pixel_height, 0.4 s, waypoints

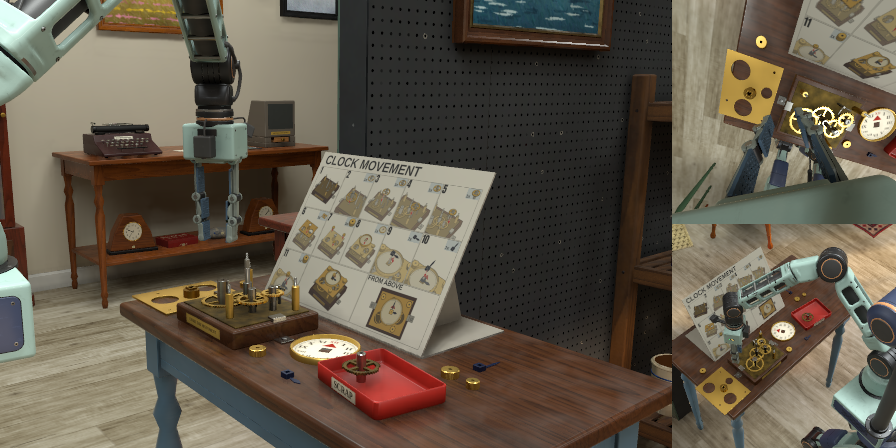R -205 248 1225, 0 100 0, 96 0 -29, 39. Base. Camera 395, 0 19 98, 100 -1 0

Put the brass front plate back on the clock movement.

R191238116500563500499 B500500500
